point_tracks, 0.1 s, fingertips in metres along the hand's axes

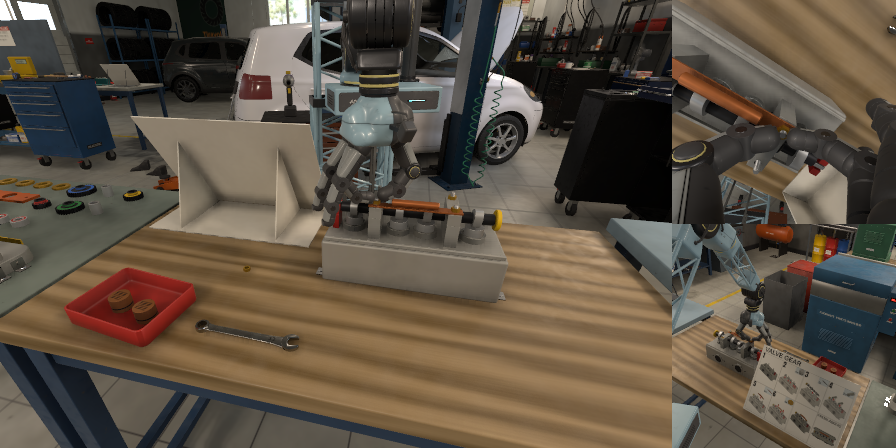R 70 -42 577, 3 88 47, -96 16 -23, 6, tips 0 -16 158, 30 95 176, 0 13 159, -30 98 175. Base. Camera 394, 0 -88 -47
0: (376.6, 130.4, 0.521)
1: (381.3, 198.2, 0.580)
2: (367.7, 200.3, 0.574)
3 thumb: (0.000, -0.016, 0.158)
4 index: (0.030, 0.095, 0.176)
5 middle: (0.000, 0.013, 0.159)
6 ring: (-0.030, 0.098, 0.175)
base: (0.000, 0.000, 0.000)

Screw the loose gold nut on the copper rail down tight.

0: (377.1, 131.3, 0.520)
1: (382.1, 198.9, 0.580)
2: (367.8, 201.2, 0.573)
3 thumb: (0.000, -0.017, 0.158)
4 index: (0.030, 0.096, 0.176)
5 middle: (0.000, 0.014, 0.159)
6 ring: (-0.030, 0.099, 0.174)
